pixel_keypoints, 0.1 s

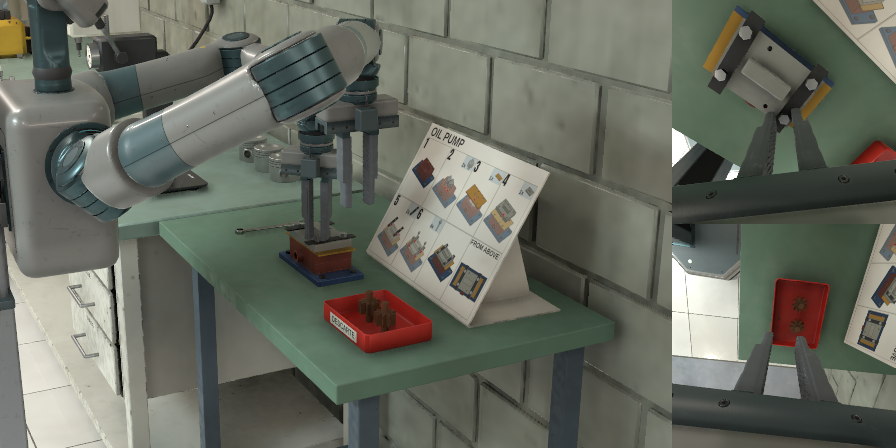R 35 -43 1771, 1 95 31, 91 -14 39, 30. L -37 17 2070, 0 95 31, 95 10 -31, 21. Camera 756, 0 -95 -31

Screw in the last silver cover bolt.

R520354500507462500534457500 L480423500491511502469511498
